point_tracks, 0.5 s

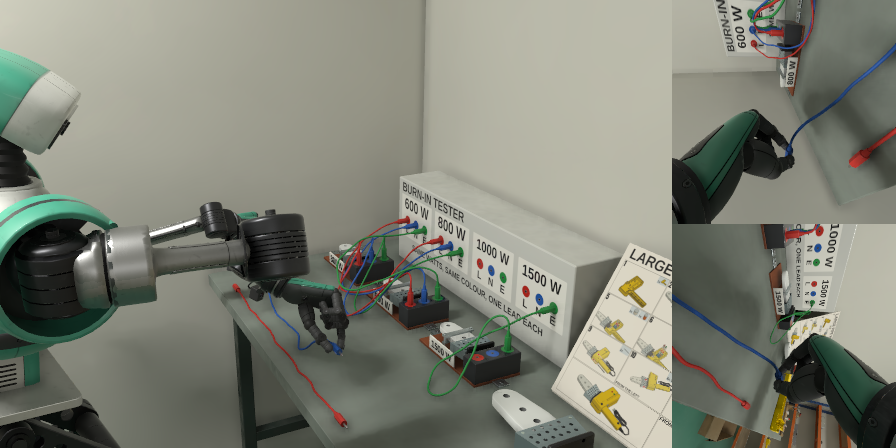R -3 218 1363, 34 84 -43, 92 -19 35, 2, tips 14 34 125, 16 58 126, 7 44 67, -10 42 60, -22 41 54. L -214 57 1818, -26 37 89, -91 21 -35, 1, tips 15 -35 125, 16 -58 127, 6 -44 68, -10 -42 60, -22 -41 54. Base. Camera 1559, -2 -94 -34
0: (312.1, 285.0, 1.414)
1: (327.8, 344.0, 1.359)
2: (338.9, 341.1, 1.366)
3: (0.014, 0.034, 0.125)
4: (0.016, 0.058, 0.126)
5: (0.007, 0.044, 0.067)
6: (-0.010, 0.042, 0.060)
7: (-0.022, 0.041, 0.054)
10: (255.2, 228.2, 1.712)
11: (242.8, 247.3, 1.815)
12: (251.3, 245.4, 1.822)
13: (0.015, -0.035, 0.125)
14: (0.016, -0.058, 0.127)
15: (0.006, -0.044, 0.068)
16: (-0.010, -0.042, 0.060)
17: (-0.022, -0.041, 0.054)
base: (0.000, 0.000, 0.000)

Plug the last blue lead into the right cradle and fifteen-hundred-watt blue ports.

0: (315.8, 255.4, 1.368)
1: (324.4, 321.1, 1.361)
2: (335.0, 318.6, 1.365)
3: (0.015, 0.041, 0.123)
4: (0.017, 0.051, 0.124)
7: (-0.021, 0.041, 0.054)
10: (253.2, 210.4, 1.642)
11: (255.7, 230.8, 1.753)
12: (264.2, 229.5, 1.753)
13: (0.016, -0.040, 0.123)
14: (0.017, -0.052, 0.125)
15: (0.006, -0.044, 0.067)
16: (-0.010, -0.041, 0.059)
17: (-0.021, -0.041, 0.055)
